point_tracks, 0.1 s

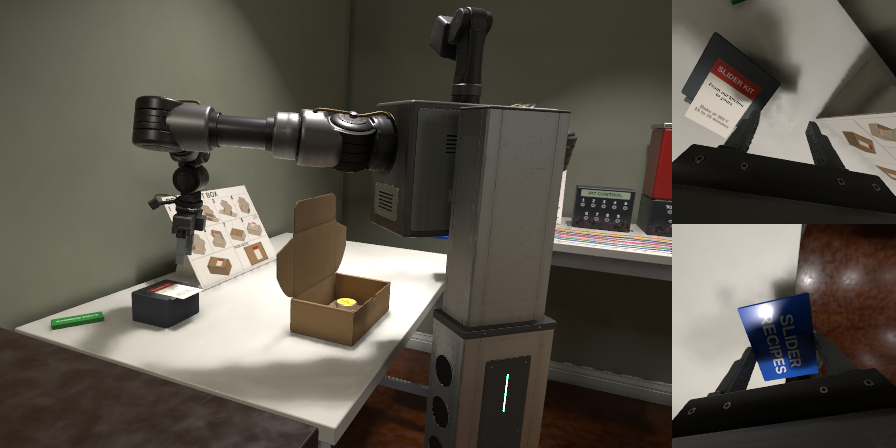R 352 28 1554, -4 98 19, 99 6 -11, 79. L -403 82 1249, -17 95 26, -3 -27 96, 64. Base. Camera 476, 4 -98 -19
0: (444.8, 195.3, 1.531)
1: (426.5, 230.4, 1.559)
2: (457.0, 232.4, 1.548)
10: (187.2, 210.6, 1.218)
11: (187.5, 248.9, 1.290)
12: (178.7, 259.3, 1.209)
base: (0.000, 0.000, 0.000)

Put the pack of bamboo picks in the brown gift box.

0: (444.8, 195.4, 1.531)
1: (428.0, 230.6, 1.559)
2: (455.5, 232.3, 1.549)
10: (169.6, 215.9, 1.202)
11: (166.2, 254.7, 1.269)
12: (159.4, 265.3, 1.187)
